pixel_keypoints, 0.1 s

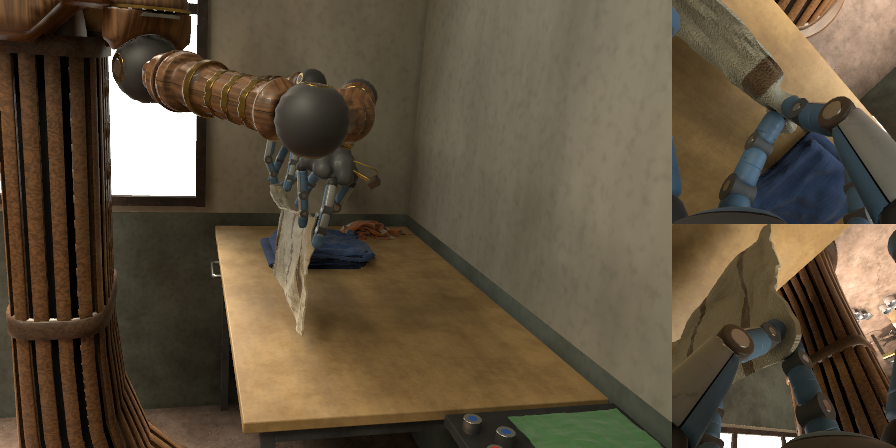R -61 -8 1373, -37 89 28, -90 -28 -32, 0, tips 0 -11 182, 116 0 177, 0 7 183, -116 0 177. L -157 -117 1746, -32 94 8, -91 -28 -30, 2, tips 0 10 180, 116 0 177, 2 -11 179, -115 0 177. Base. Camera 1484, 7 -96 -26

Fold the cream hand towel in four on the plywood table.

R492418500t500519489i500500500m500474486 L456374500440435501446436499t500485491i500500500m498520488r500500500 B500500500
